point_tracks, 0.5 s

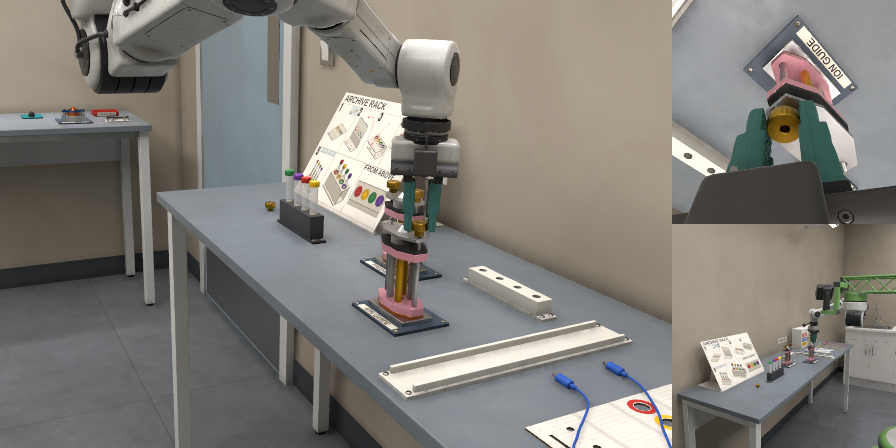R 124 -3 1051, -4 96 28, -100 -6 7, 24. Base. Camera 1277, 3 -96 -27
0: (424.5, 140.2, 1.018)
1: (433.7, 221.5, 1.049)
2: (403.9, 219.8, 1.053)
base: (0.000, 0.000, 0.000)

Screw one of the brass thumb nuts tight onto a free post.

0: (424.4, 139.1, 1.018)
1: (439.1, 221.0, 1.047)
2: (398.9, 218.3, 1.054)
